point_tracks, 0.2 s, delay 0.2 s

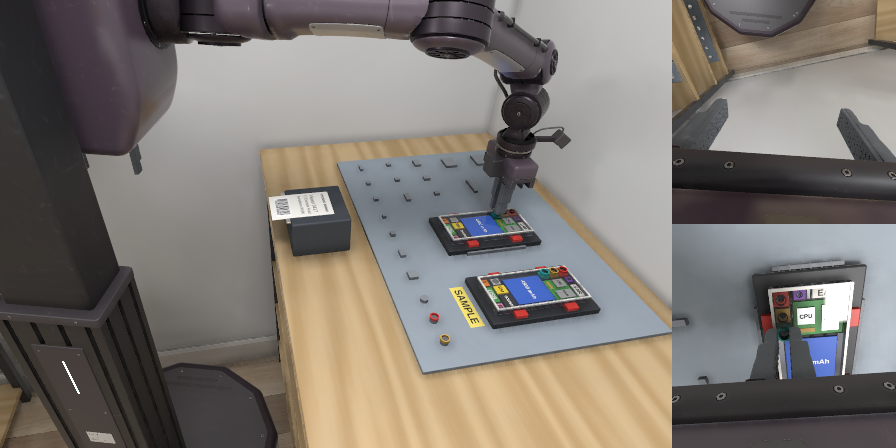R 324 -37 958, -2 80 60, 20 59 -78, 11. L -493 -127 1049, -2 80 60, -100 -7 6, 110. Base. Camera 588, 2 -80 -60
0: (512.0, 150.8, 0.886)
1: (493.8, 200.0, 0.970)
2: (500.9, 208.6, 0.946)
10: (94.5, 113.6, 0.977)
11: (80.9, 163.1, 1.053)
12: (138.5, 167.0, 1.045)
base: (0.000, 0.000, 0.000)

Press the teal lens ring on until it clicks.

0: (511.7, 152.1, 0.887)
1: (493.8, 201.4, 0.970)
2: (500.3, 209.3, 0.949)
10: (94.7, 113.5, 0.978)
11: (81.0, 163.1, 1.053)
12: (138.6, 167.0, 1.046)
